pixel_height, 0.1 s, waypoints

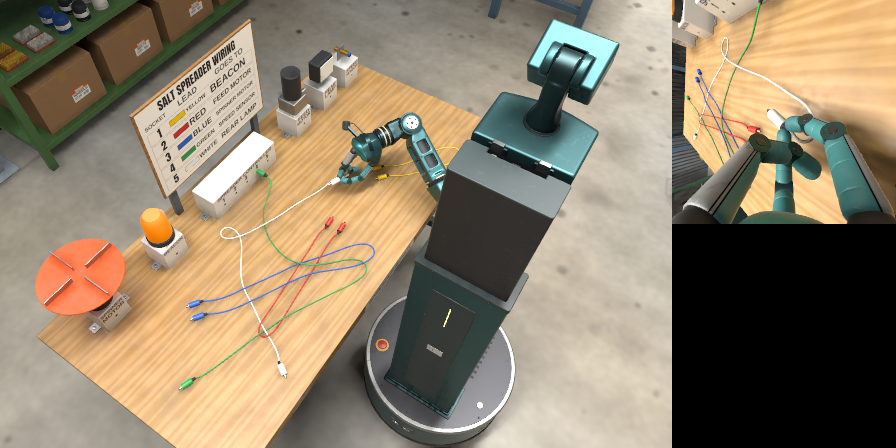R 17 1258 1029, -64 70 -32, 63 71 31, 17, tips 0 29 107, 9 5 151, -9 5 151. Base. Camera 1320, 0 83 56, 100 0 0

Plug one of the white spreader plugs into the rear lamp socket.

R345152060501535500485t500500499i490495494m509495495 B500500500
